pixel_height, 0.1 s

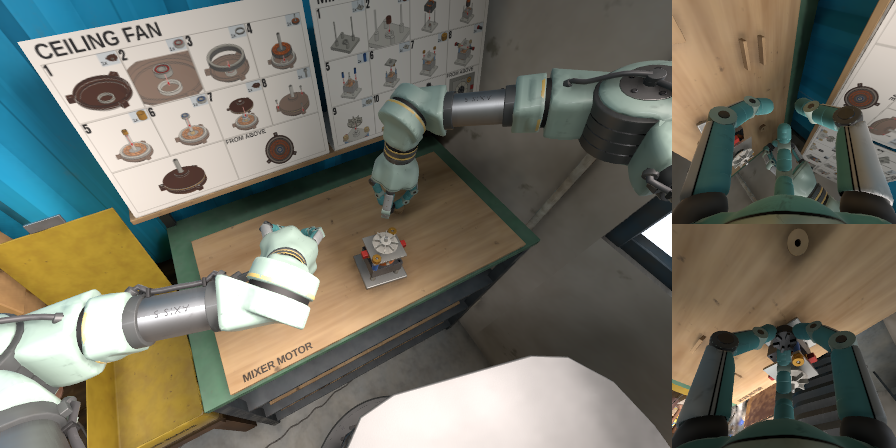R 116 543 436, 0 100 -1, 67 -1 -74, 22, tips 0 -18 146, 17 10 146, -17 9 146. L -84 487 310, -7 67 74, -79 -49 37, 30, tips 0 23 147, 20 -11 146, -20 -11 146. Base. Camera 683, -1 82 58, 100 1 0

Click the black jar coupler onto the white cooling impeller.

R388214169499500499485t500510496i486492492m515492492 L292238196500500500499t500499500i500500500m500500500 B500500500
